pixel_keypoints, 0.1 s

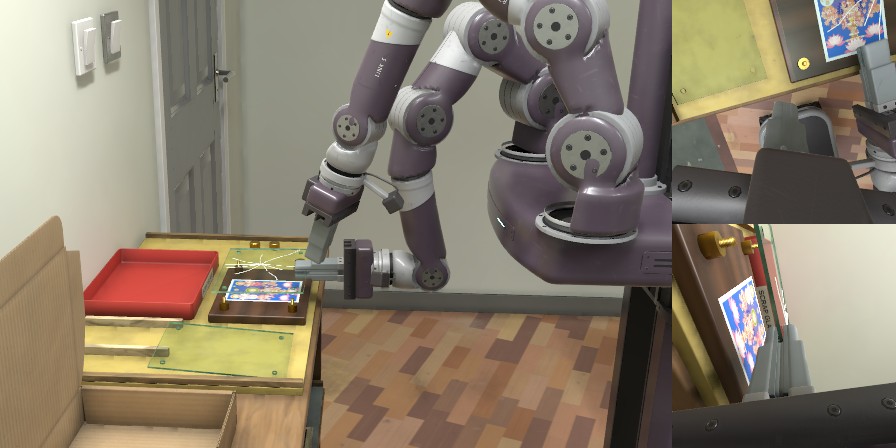R -59 79 1467, -100 1 -1, 0 -95 -33, 2. L -31 45 1319, -29 85 44, 47 -27 84, 0. Base. Camera 613, 1 -95 -32

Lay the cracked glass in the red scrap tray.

R534557498465564497465550498 L502442500483537501475545498 B500500500
